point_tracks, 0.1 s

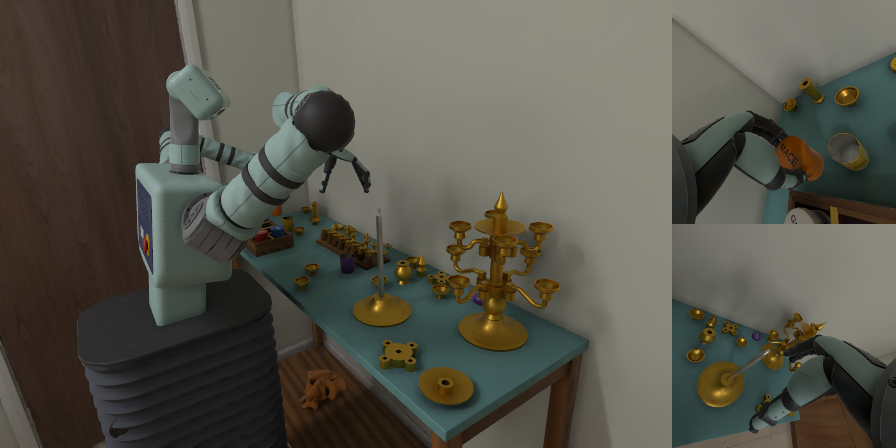R 19 -82 958, 7 94 33, 99 -4 -9, 81, tips 13 -10 103, 18 89 104, 3 90 105. L -242 -89 1689, 7 94 34, -36 34 -87, 42, tips 13 -12 104, 18 -67 105, 3 -66 105. Base. Camera 580, -6 -94 -33
0: (339.8, 133.9, 0.918)
1: (321.3, 188.2, 0.962)
2: (365.4, 186.1, 0.953)
3: (0.013, -0.010, 0.103)
4: (0.018, 0.089, 0.104)
5: (0.003, 0.090, 0.105)
10: (271.1, 171.5, 1.648)
11: (270.9, 203.1, 1.662)
12: (278.4, 198.5, 1.716)
13: (0.013, -0.012, 0.104)
14: (0.018, -0.067, 0.105)
15: (0.003, -0.066, 0.105)
base: (0.000, 0.000, 0.000)

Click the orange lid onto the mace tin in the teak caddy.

0: (339.9, 133.9, 0.919)
1: (321.5, 188.2, 0.963)
2: (365.5, 186.1, 0.954)
10: (268.7, 172.4, 1.600)
11: (269.4, 204.3, 1.620)
12: (275.3, 200.8, 1.661)
13: (0.014, -0.034, 0.100)
14: (0.017, -0.052, 0.103)
15: (0.003, -0.057, 0.103)
